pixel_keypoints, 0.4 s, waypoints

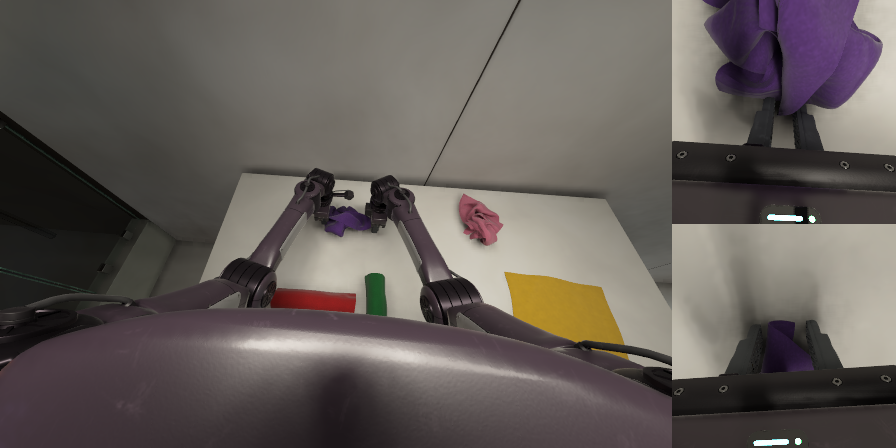R 143 0 857, 0 49 87, -9 87 -49, 44. L -43 -20 862, 1 50 87, -9 86 -50, 18. Base. Head 5 60. Camera 1639, 0 -50 -87

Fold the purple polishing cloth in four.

R543472500537488500537510501 L487461503487493506488485499 B500500500 E501500
